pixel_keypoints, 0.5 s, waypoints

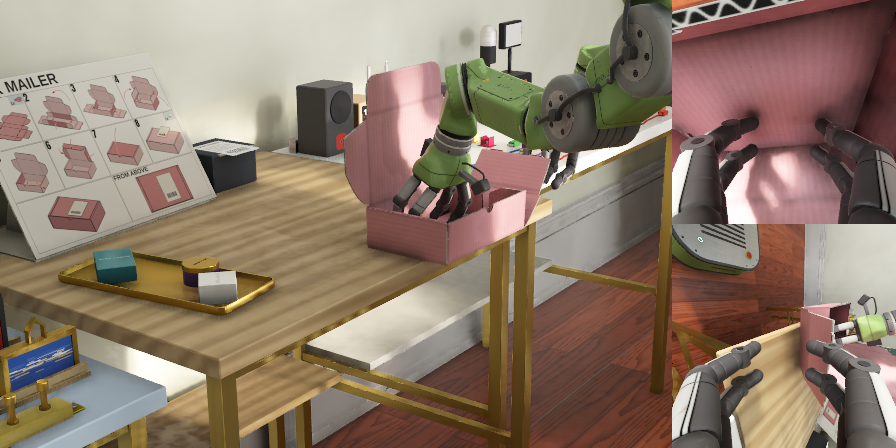R 366 -98 1886, -49 78 -40, -41 -61 -68, 49, tips 19 -33 147, 18 33 147, -18 33 147, -18 -33 146. L 145 0 1724, -21 81 55, -77 21 -61, 61, tips 18 41 146, 18 -35 145, -18 -39 146, -18 39 146. Base. Camera 1316, -3 -96 -29

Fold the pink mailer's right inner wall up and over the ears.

R707350482684444480673409482t500500500i500500500m500500500r500500500 L609425500571524500608508501t501497500i500497502m500500500r500500500 B500500501
